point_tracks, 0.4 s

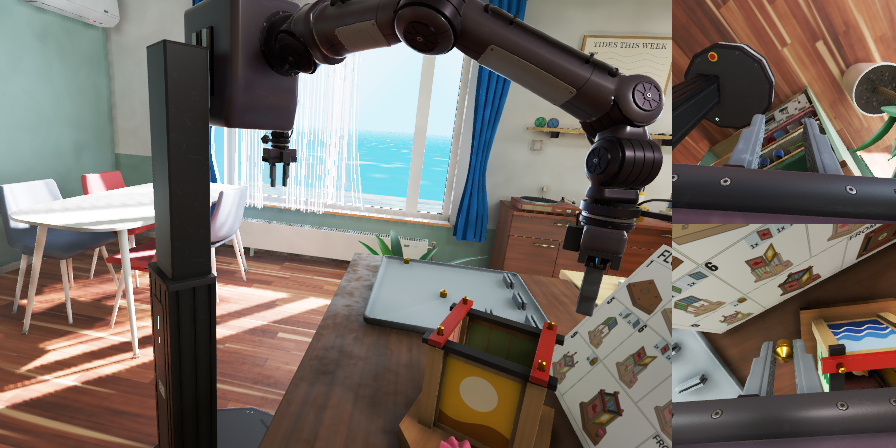R 371 118 565, -7 97 24, -57 16 -81, 17. L -197 -141 1320, -7 97 25, 77 -11 63, 36. Base. Camera 422, 7 -97 -25
0: (604.6, 224.4, 0.536)
1: (585.3, 298.5, 0.580)
2: (584.4, 306.8, 0.550)
10: (279.0, 147.2, 1.290)
11: (284.9, 182.0, 1.338)
12: (271.0, 182.7, 1.303)
base: (0.000, 0.000, 0.000)

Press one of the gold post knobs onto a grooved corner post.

0: (601.5, 222.9, 0.514)
1: (581.5, 301.0, 0.554)
2: (580.7, 307.6, 0.532)
10: (279.3, 147.2, 1.290)
11: (285.2, 182.0, 1.337)
12: (271.2, 182.7, 1.302)
